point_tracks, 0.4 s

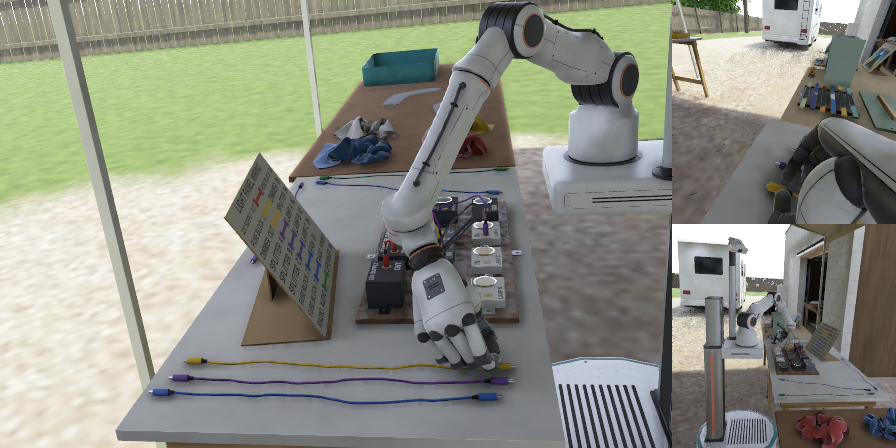R 269 230 1197, 58 79 20, -19 38 -91, 2, tips 24 50 153, 26 84 155, 9 61 103, -14 57 92, -30 56 82. Base. Camera 687, -11 -93 -36
0: (456.3, 305.4, 1.173)
1: (495.2, 356.6, 1.207)
2: (495.4, 363.7, 1.187)
3: (0.024, 0.050, 0.153)
4: (0.026, 0.084, 0.155)
5: (0.009, 0.061, 0.103)
6: (-0.014, 0.057, 0.092)
7: (-0.030, 0.056, 0.082)
base: (0.000, 0.000, 0.000)

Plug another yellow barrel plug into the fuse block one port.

0: (459.3, 313.9, 1.174)
1: (498.1, 364.5, 1.209)
2: (498.3, 372.8, 1.187)
3: (0.024, 0.047, 0.155)
4: (0.025, 0.086, 0.157)
5: (0.009, 0.061, 0.106)
6: (-0.014, 0.057, 0.094)
7: (-0.030, 0.056, 0.085)
